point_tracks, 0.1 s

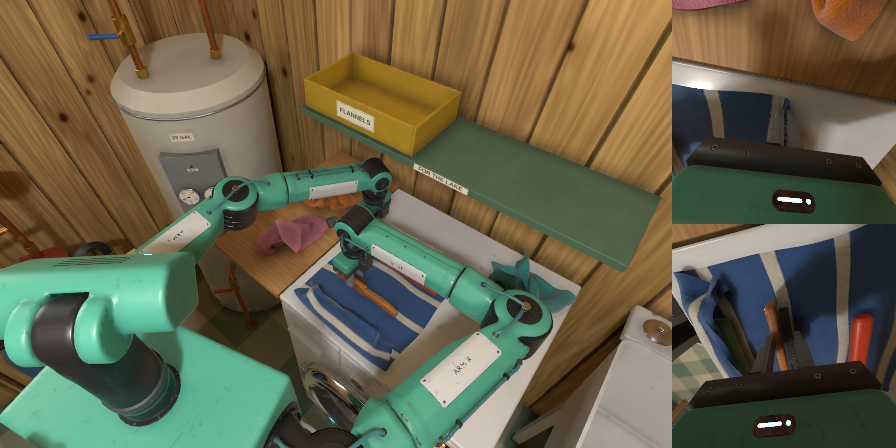R 49 142 1013, 3 67 75, 67 -57 47, 27. L 111 8 1171, 3 66 75, 65 -58 49, 2. Base. Camera 899, -3 -66 -75
0: (353.8, 248.7, 0.924)
1: (347.8, 282.4, 1.002)
2: (359.5, 271.0, 1.024)
10: (372.9, 197.5, 1.081)
11: (373.4, 223.4, 1.176)
12: (369.0, 227.6, 1.165)
base: (0.000, 0.000, 0.000)

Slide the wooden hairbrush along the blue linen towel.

0: (357.8, 246.1, 0.932)
1: (352.3, 279.4, 1.011)
2: (362.8, 268.5, 1.033)
10: (372.9, 197.6, 1.081)
11: (373.2, 223.6, 1.176)
12: (369.2, 227.5, 1.166)
